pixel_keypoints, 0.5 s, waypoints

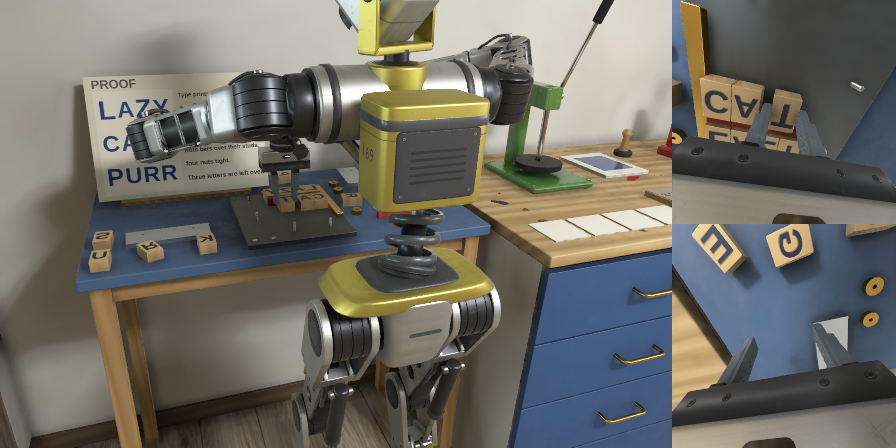R 140 -175 1414, -1 91 40, -97 9 -23, 74. L -120 -63 1241, -1 91 41, -95 12 -29, 33. Base. Camera 490, 1 -91 -41

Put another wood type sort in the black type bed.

R553336500 L447386501435462499462457503 B500500500
